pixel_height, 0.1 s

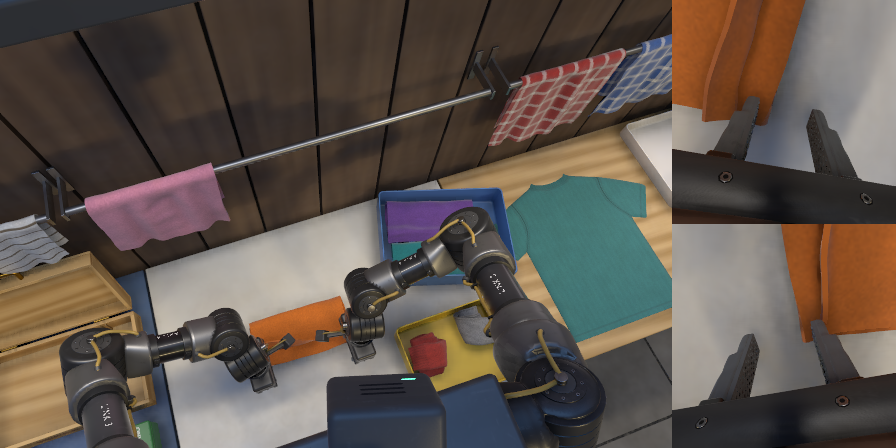R 45 1244 239, -10 99 -4, -35 0 94, 49. L -158 1244 182, 10 99 4, 34 1 -94, 45. Camera 1284, 0 91 42, 100 0 0

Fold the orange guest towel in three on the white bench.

R351345040500500500495 L267369040500500500499
